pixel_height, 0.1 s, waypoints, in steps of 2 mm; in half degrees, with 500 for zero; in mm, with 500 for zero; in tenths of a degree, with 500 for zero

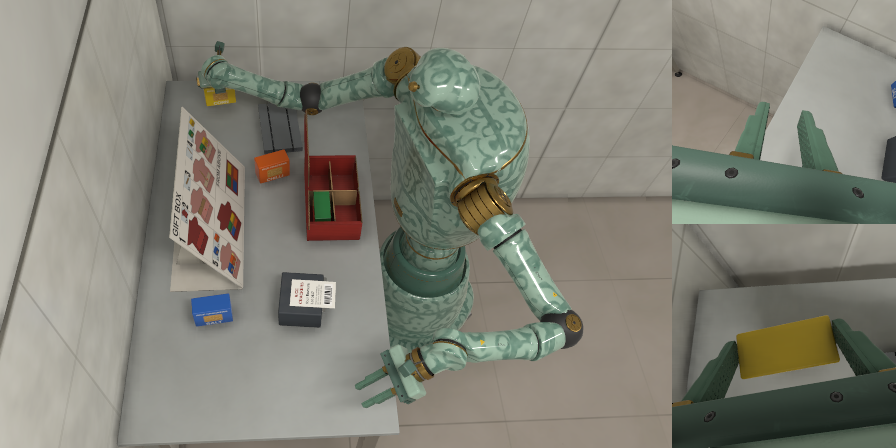R -293 1384 1468, -14 76 63, 97 -1 24, 95. L 134 1307 453, -80 53 -29, -34 0 94, 31. Base. Camera 2352, 5 83 56, 100 -5 0

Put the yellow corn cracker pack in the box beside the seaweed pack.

R217081484500500500495 L364393522 B492514476
